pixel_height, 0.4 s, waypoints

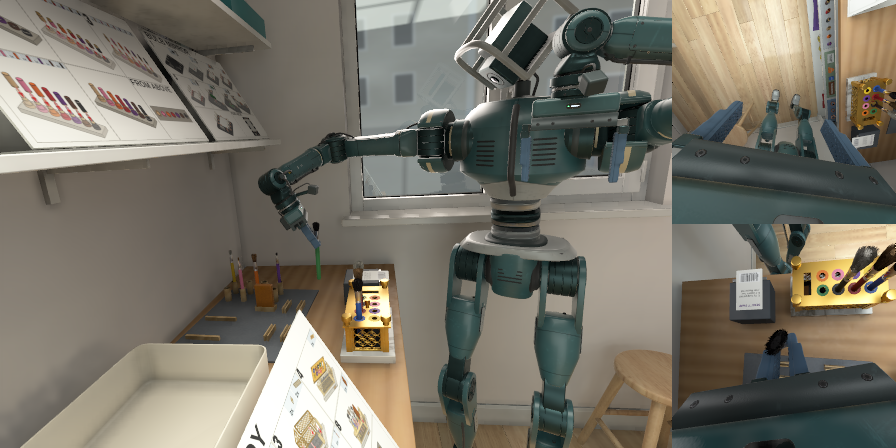R -76 290 955, 49 87 4, 8 0 -100, 12. L 377 85 579, 0 100 0, -84 0 54, 110. Base. Camera 517, -2 24 97, 100 6 0

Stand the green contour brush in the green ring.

R330242232500551499488 L566173432 B500500500
